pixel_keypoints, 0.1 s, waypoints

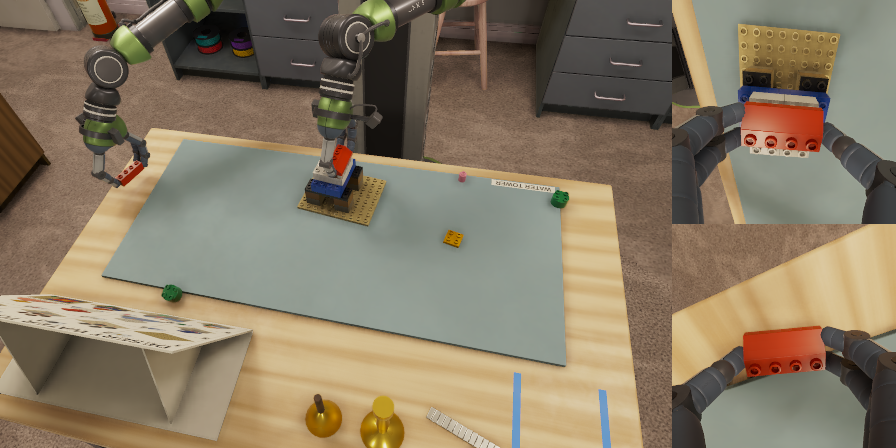R -463 -118 1080, 7 60 80, 51 -71 49, 57, tips 0 -37 145, 12 37 147, -12 37 147. L 5 -131 966, 6 59 81, -36 77 -53, 57, tips 0 36 144, 12 -38 146, -12 -38 147. Base. Camera 816, -6 -60 -80

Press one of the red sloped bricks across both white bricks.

R268358500281433503302406497t500535489i500470492m500470492 L498334507496420510508387503t500465488i500530492m500530492 B501500500
